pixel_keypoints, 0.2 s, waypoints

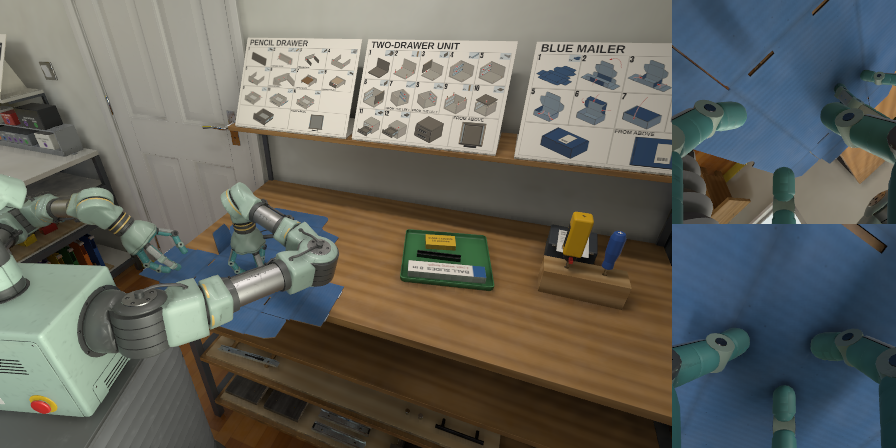R -239 137 1154, 5 84 55, -38 52 -76, 48, tips 0 -36 146, 26 15 144, -26 15 145. L -441 102 1082, 63 62 47, 34 -77 54, 60, tips 0 38 146, 33 -19 147, -33 -19 146. Base. Camera 738, -4 -84 -53

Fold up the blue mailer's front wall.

R412522504425561505410585499t500499501i506503502m495503502 L298564446344589447330622438t500501500i500500500m500500500 B500500500
